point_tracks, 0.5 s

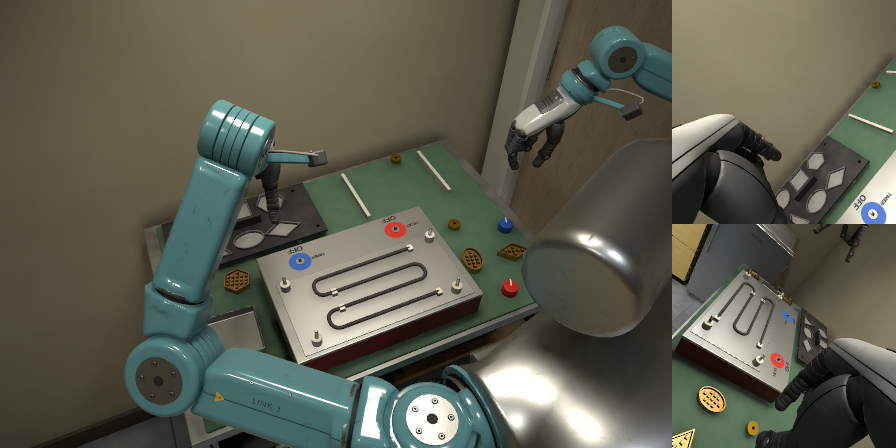R 340 -111 960, 3 68 73, -99 12 -7, 13, tips 15 27 124, 15 67 125, 6 43 74. L -99 -55 805, 7 62 78, 19 76 -62, 68, tips 15 10 124, 15 -103 125, 6 -43 74. Base. Camera 1683, -3 -68 -73
0: (542.4, 104.6, 0.872)
1: (534.5, 160.2, 0.961)
2: (516.5, 162.2, 0.958)
3: (0.015, 0.027, 0.124)
4: (0.015, 0.067, 0.125)
5: (0.006, 0.043, 0.074)
10: (254.0, 125.2, 0.711)
11: (272.4, 208.0, 0.778)
12: (265.9, 165.7, 0.832)
13: (0.015, 0.010, 0.124)
14: (0.015, -0.103, 0.125)
15: (0.006, -0.043, 0.074)
base: (0.000, 0.000, 0.000)

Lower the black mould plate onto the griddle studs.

0: (542.4, 104.5, 0.872)
1: (534.5, 160.1, 0.961)
2: (516.5, 162.1, 0.958)
4: (0.015, 0.066, 0.125)
5: (0.006, 0.044, 0.074)
10: (243.2, 139.5, 0.764)
11: (272.5, 208.3, 0.842)
12: (248.5, 171.9, 0.887)
15: (0.006, -0.043, 0.075)
